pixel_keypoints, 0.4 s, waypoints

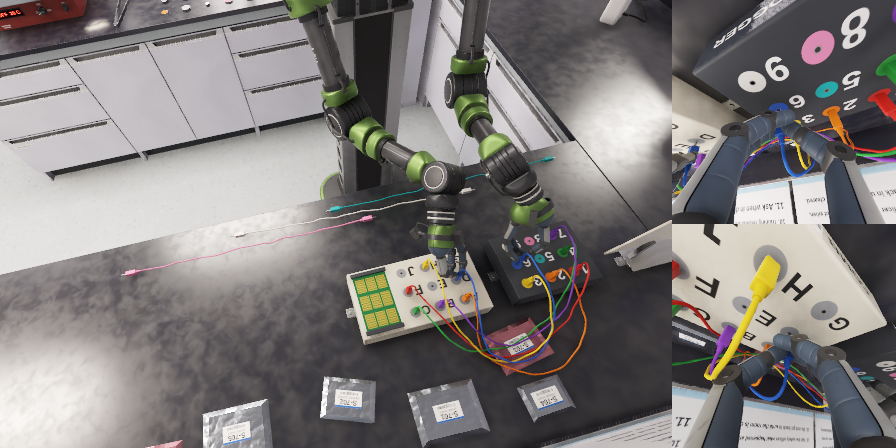R 285 118 885, 39 78 50, 56 -63 54, 0, tips 0 -4 143, 12 -3 143, -12 15 147. L 458 75 899, 4 90 44, 93 12 -34, 0, tips 0 5 144, 12 3 142, -12 -14 147. Base. Camera 920, -6 -51 -86

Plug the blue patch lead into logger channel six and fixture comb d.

R602520510614579510617570509t500527481i500482488m500470484 L693482511688548509679546509t500474483i500515490m500532482
